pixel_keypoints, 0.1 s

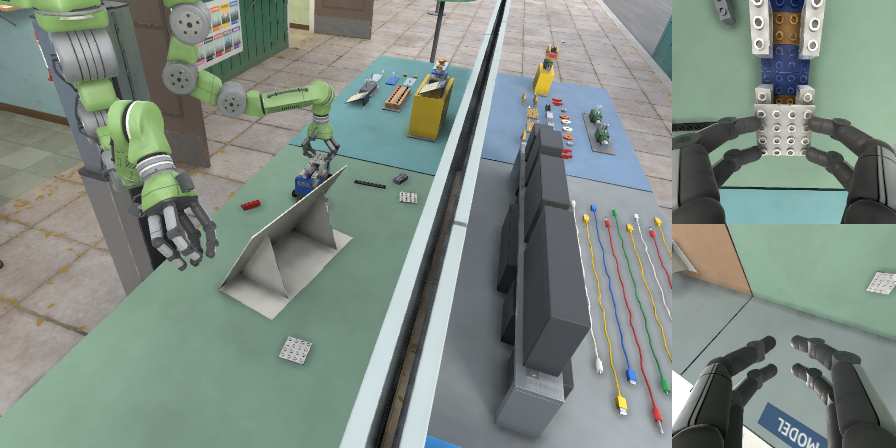R -241 55 711, 42 91 -5, 34 -11 94, 16, tips 18 -16 147, 18 16 147, -18 16 146, -18 -16 146. L -62 -257 1605, -4 79 62, -94 -24 24, 46, tips 19 31 134, 18 -31 132, -18 -32 132, -18 32 132. Base. Camera 880, 5 -79 -61

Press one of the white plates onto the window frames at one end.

R331452500351549497367544503t500500500i500500500m500501500r500500500 L484358500477398499489402501t500489495i500515494m500517494r500483494 B500500500
